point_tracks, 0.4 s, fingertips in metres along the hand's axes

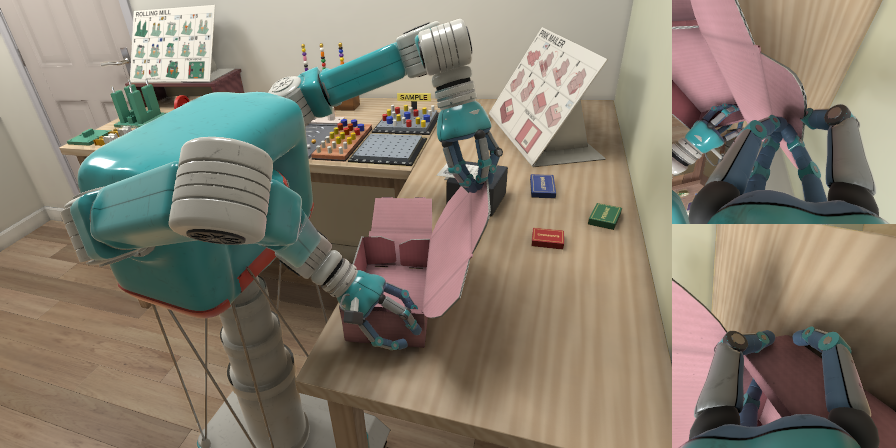R 115 172 790, 78 62 13, -38 29 88, 32, tips 0 -23 123, 22 0 123, 0 23 124, -22 0 123. L 223 -65 773, 27 94 19, 89 -32 32, 15, tips 0 22 120, 4 0 123, 0 -6 124, -3 0 121. Base. Camera 609, -11 -84 -52
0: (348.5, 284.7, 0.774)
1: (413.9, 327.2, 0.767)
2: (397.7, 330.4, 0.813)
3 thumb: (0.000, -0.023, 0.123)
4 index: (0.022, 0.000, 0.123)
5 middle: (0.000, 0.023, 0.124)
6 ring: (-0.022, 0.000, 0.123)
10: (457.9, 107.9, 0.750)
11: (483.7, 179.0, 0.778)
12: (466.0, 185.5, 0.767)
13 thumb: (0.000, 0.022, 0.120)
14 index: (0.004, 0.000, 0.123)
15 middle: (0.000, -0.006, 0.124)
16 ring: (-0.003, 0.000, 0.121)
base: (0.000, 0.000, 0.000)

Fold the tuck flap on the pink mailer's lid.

0: (348.6, 292.9, 0.784)
1: (412.4, 334.5, 0.776)
2: (402.2, 337.2, 0.809)
5 middle: (0.000, 0.017, 0.122)
6 ring: (-0.022, 0.000, 0.124)
10: (470.5, 157.0, 0.783)
11: (497.6, 223.0, 0.806)
12: (487.4, 228.0, 0.800)
13 thumb: (0.000, 0.005, 0.112)
14 index: (-0.028, 0.000, 0.094)
15 middle: (0.000, 0.030, 0.093)
16 ring: (0.025, 0.000, 0.095)
